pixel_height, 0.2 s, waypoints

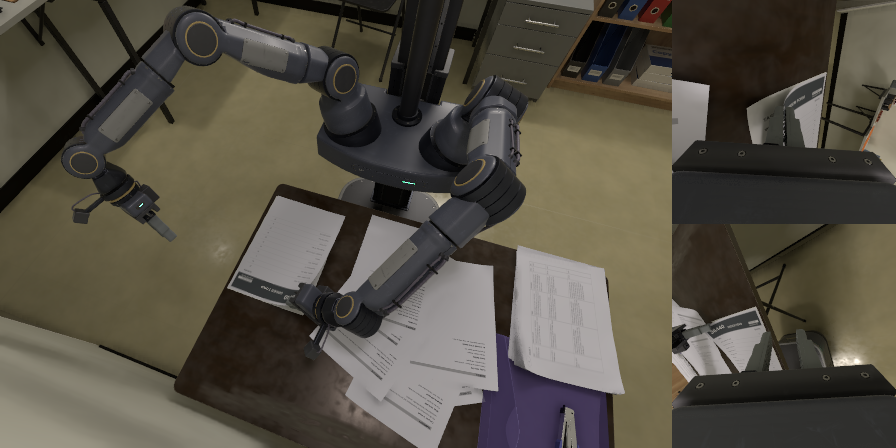R -405 702 372, 37 89 -27, -72 45 52, 31. L -112 790 232, -64 70 31, -60 -71 36, 2. Base. Camera 834, -1 87 49, 100 1 0

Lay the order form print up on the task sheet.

R165232132 L292305033503498497498 B500500500
